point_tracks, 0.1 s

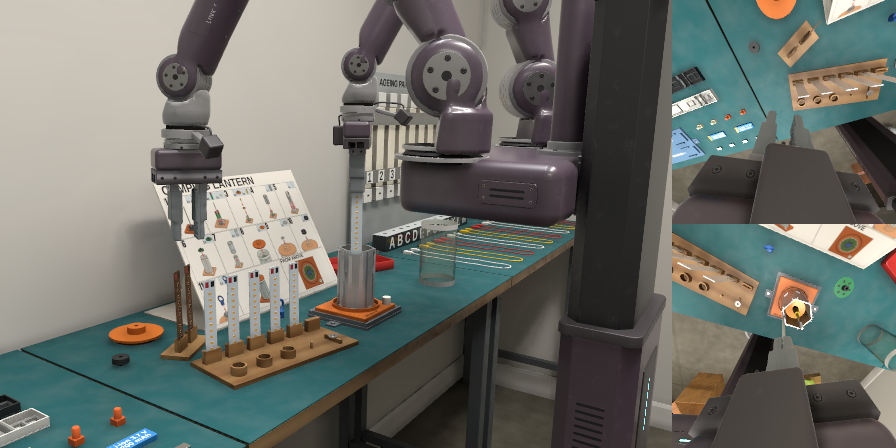R 41 -73 1185, -1 98 18, 9 -18 98, 0. L -223 10 926, -2 98 18, 90 -6 42, 23. Base. Camera 407, 2 -98 -18
0: (357.0, 121.8, 1.164)
1: (355.8, 185.7, 1.175)
2: (356.4, 184.5, 1.195)
10: (185.2, 149.5, 0.905)
11: (200.9, 229.0, 0.935)
12: (172.2, 230.7, 0.917)
base: (0.000, 0.000, 0.000)

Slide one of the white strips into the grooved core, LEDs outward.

0: (357.1, 124.0, 1.166)
1: (355.8, 187.8, 1.177)
2: (356.5, 186.5, 1.197)
10: (185.1, 149.6, 0.905)
11: (200.7, 229.1, 0.935)
12: (172.1, 230.8, 0.917)
